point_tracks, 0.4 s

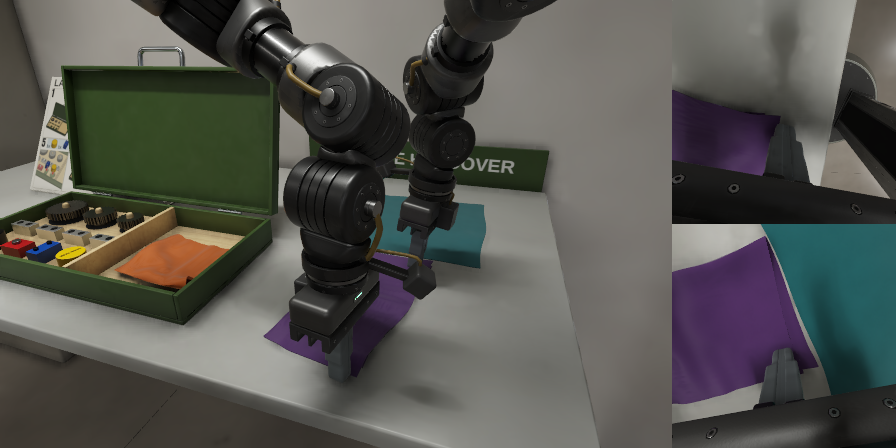R 131 60 695, -8 88 48, 50 -38 78, 0. L 4 165 483, 2 90 42, -50 38 -78, 0. Base. Camera 367, -2 -91 -42
0: (428.1, 193.0, 0.638)
1: (412.3, 261.9, 0.688)
2: (416.6, 256.5, 0.703)
10: (336.1, 277.6, 0.432)
11: (334.2, 372.3, 0.475)
12: (342.9, 361.1, 0.491)
base: (0.000, 0.000, 0.000)

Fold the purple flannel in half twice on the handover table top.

0: (428.5, 193.7, 0.639)
1: (412.7, 262.4, 0.688)
2: (417.0, 257.0, 0.704)
10: (339.0, 275.3, 0.438)
11: (336.8, 369.1, 0.481)
12: (345.3, 358.1, 0.497)
